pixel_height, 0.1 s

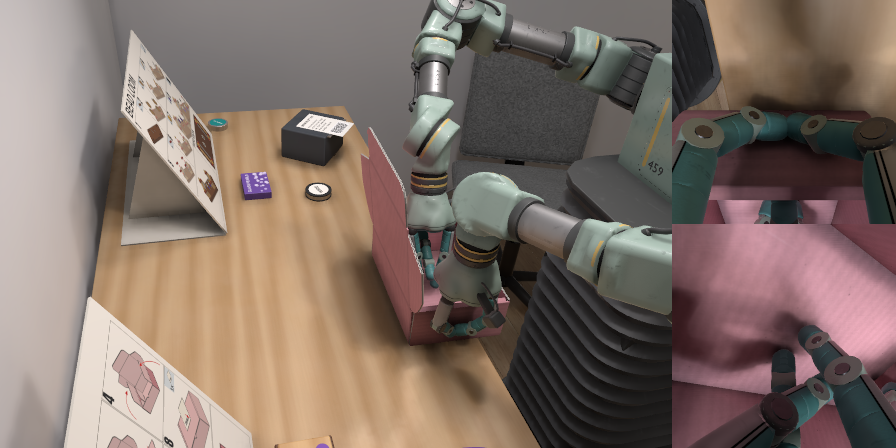R 181 652 797, 5 97 -26, 20 -26 -94, 28, tips 0 34 130, 14 12 156, -11 6 155. L 209 643 658, -1 100 6, -75 3 -67, 5, tips 0 9 141, 6 -1 140, -14 -8 144. Base. Camera 675, 2 57 82, 100 -4 0

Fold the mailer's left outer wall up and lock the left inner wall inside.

R421263043503500500497t500500500i495487497m494497499 L452328031499500500496t500499500i497500499m512509493 B500500500
